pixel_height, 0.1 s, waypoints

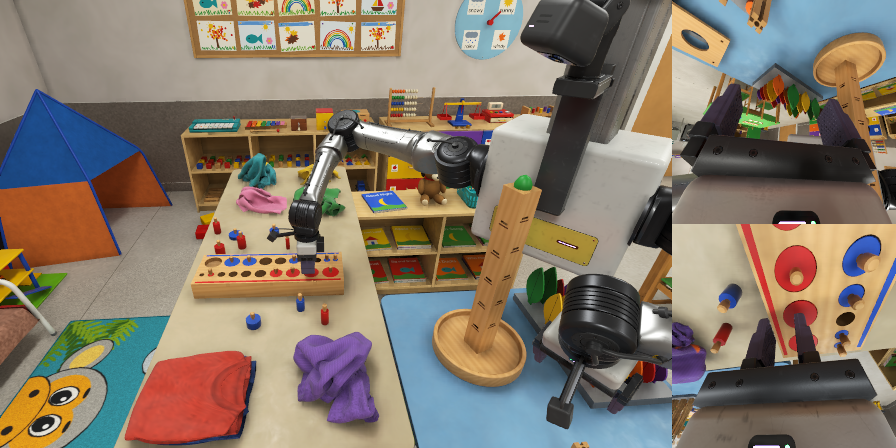R -81 657 862, 0 100 0, -3 0 100, 26. L 361 467 353, 32 91 24, -60 0 80, 94. Base. Camera 754, 0 51 86, 100 0 0

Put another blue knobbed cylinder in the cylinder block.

R300280095500500502501 L579372288499500501500 B500500500
